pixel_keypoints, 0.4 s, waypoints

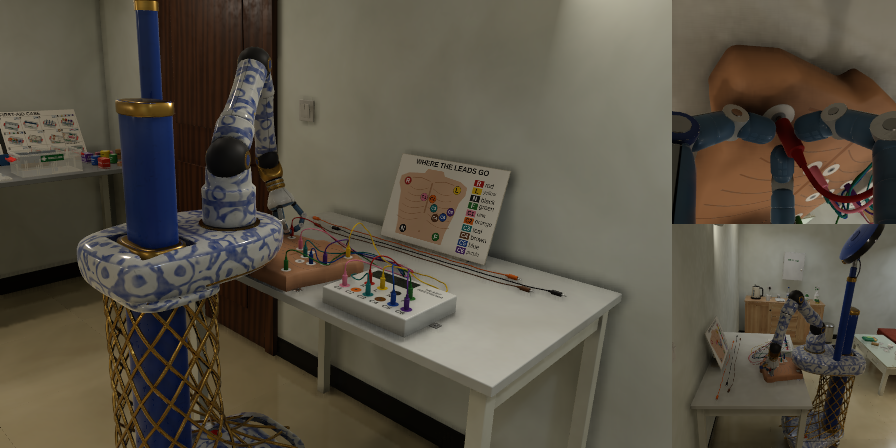R -143 30 1878, 31 95 2, 73 -23 -64, 17, tips 0 -15 131, 15 8 132, -15 7 132. Base. Camera 614, 3 -96 -28

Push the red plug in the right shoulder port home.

R450458488450511500460513498t500498501i500500500m500502501 B500500500
